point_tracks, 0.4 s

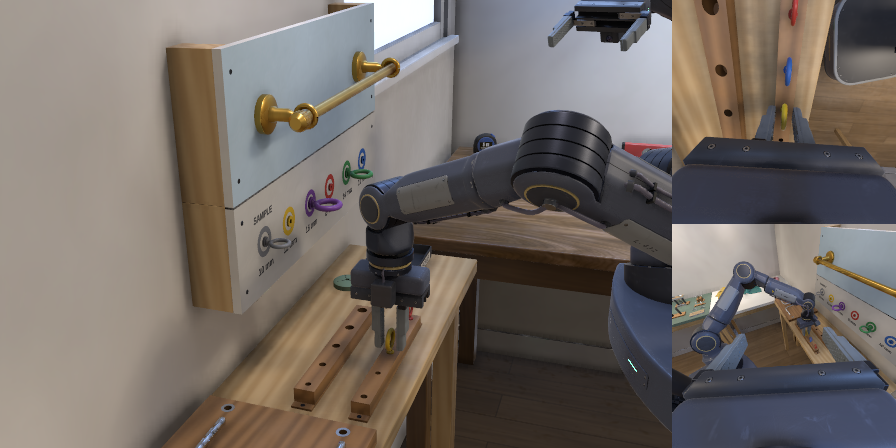R 409 -297 1236, -59 60 -54, -76 -19 62, 110. L 84 178 1177, 3 93 36, 93 10 -34, 24. Camera 638, -3 -93 -36
0: (616.8, 6.3, 1.301)
1: (628.1, 41.3, 1.196)
2: (550.2, 37.6, 1.276)
10: (389.2, 267.7, 1.133)
11: (403.0, 340.9, 1.169)
12: (375.9, 336.5, 1.184)

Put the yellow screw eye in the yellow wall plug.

0: (616.9, 6.4, 1.301)
1: (628.2, 41.3, 1.195)
2: (550.3, 37.5, 1.275)
10: (388.7, 269.6, 1.135)
11: (395.2, 341.5, 1.175)
12: (382.7, 339.5, 1.181)
